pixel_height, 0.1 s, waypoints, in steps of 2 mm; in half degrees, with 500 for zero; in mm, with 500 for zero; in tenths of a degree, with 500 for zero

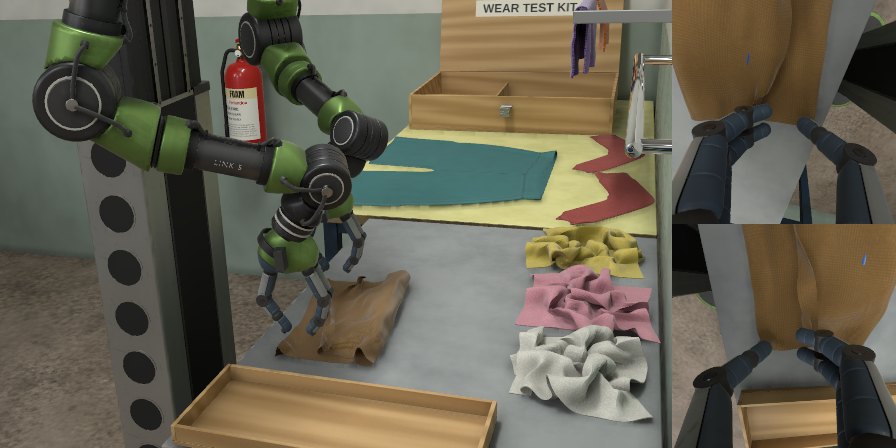R -83 556 1124, 8 100 -3, 97 -9 -21, 26, tips 0 -22 146, 12 21 146, -12 21 147. L -27 557 1356, 9 100 -3, -97 9 21, 26, tips 0 22 145, 12 -21 146, -12 -21 147. Base. Camera 1405, -2 34 94, 100 5 0

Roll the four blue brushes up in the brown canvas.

R294322423503499510501t500500500i500500500m500500500 L330262424503499510500t500500500i500500500m500499500 B500500500
